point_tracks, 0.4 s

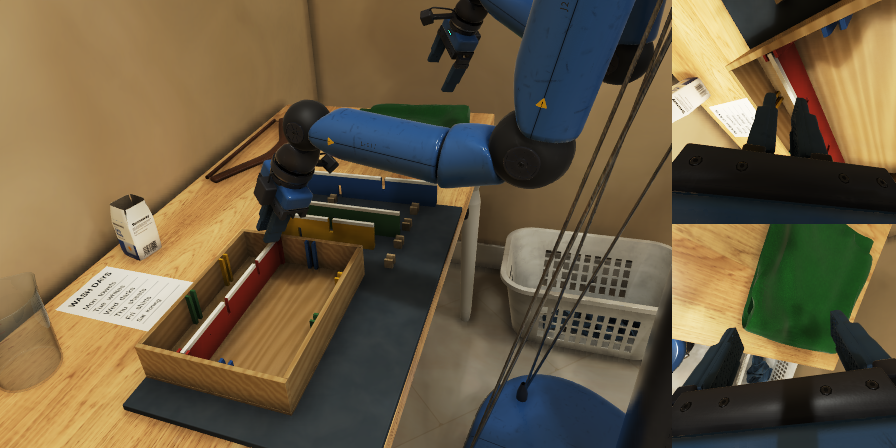R 250 -360 1262, -22 56 80, -22 -82 52, 94. L -117 10 933, -34 70 63, 48 70 -52, 19. Base. Camera 616, -9 -84 -53
0: (461.3, 27.3, 1.166)
1: (448.5, 87.3, 1.232)
2: (433.0, 54.8, 1.292)
10: (287.4, 176.9, 0.857)
11: (272.7, 236.7, 0.922)
12: (263.4, 220.9, 0.943)
base: (0.000, 0.000, 0.000)

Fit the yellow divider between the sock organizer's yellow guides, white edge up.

0: (460.9, 27.5, 1.167)
1: (448.2, 87.5, 1.233)
2: (432.7, 55.0, 1.293)
10: (309.1, 164.0, 0.894)
11: (290.9, 219.7, 0.964)
12: (289.6, 204.1, 0.989)
